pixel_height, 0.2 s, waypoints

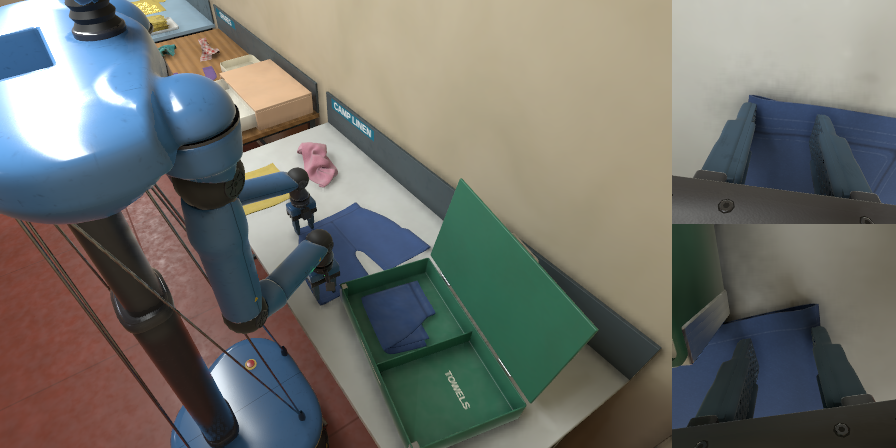R -80 1083 800, 0 100 0, -88 0 -48, 45. L -160 1087 1087, 0 100 0, 85 0 52, 45. Base. Camera 1111, -3 70 71, 100 4 0

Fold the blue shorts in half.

R323290027 L303227021
